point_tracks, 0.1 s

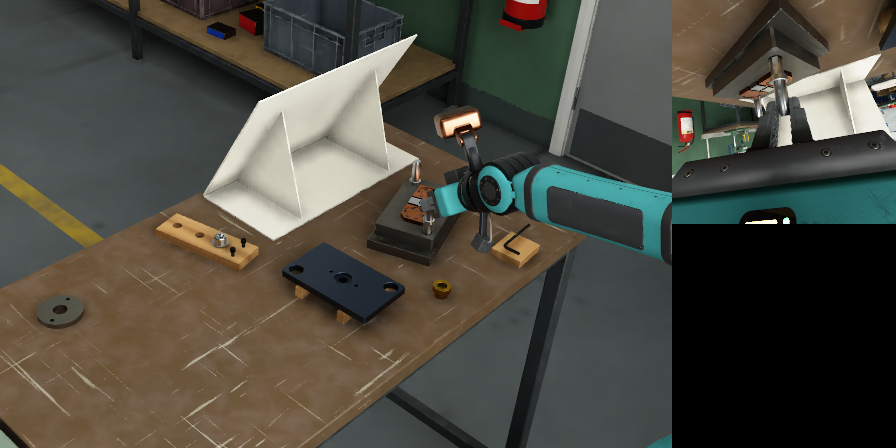R 167 -37 1631, -45 11 89, -84 27 -46, 15. Camera 1831, 6 -81 -58
0: (471.9, 192.0, 1.524)
1: (439.7, 199.0, 1.639)
2: (423.6, 204.2, 1.622)

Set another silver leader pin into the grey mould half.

0: (471.1, 192.8, 1.526)
1: (435.6, 200.9, 1.637)
2: (426.4, 203.9, 1.628)
